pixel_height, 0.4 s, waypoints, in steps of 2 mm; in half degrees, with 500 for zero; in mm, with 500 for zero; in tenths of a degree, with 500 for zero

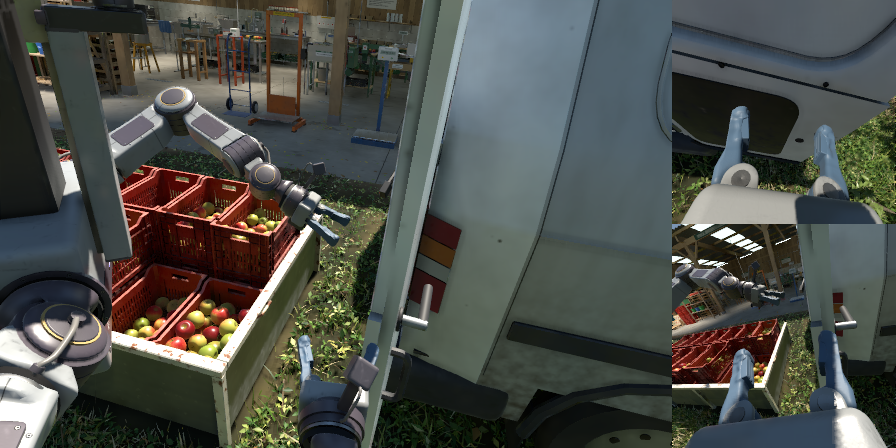R 33 377 344, 7 0 100, 100 0 -7, 72. L 36 385 671, 88 40 -26, -29 0 -96, 72. Base. Camera 1562, 4 49 87, 100 -8 0

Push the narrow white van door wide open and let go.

done
